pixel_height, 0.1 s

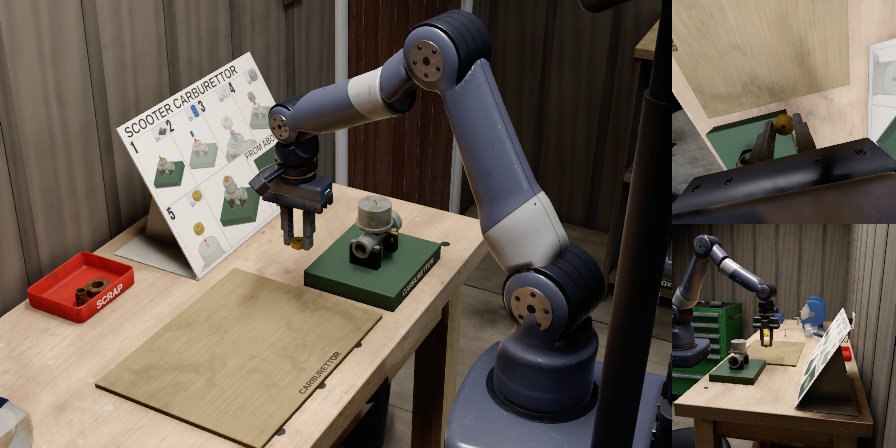R -66 916 1546, 0 100 0, -89 0 45, 27. Base. Camera 1017, 0 50 87, 100 0 0

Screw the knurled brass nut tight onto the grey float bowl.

R320214140499470499495 B500500500
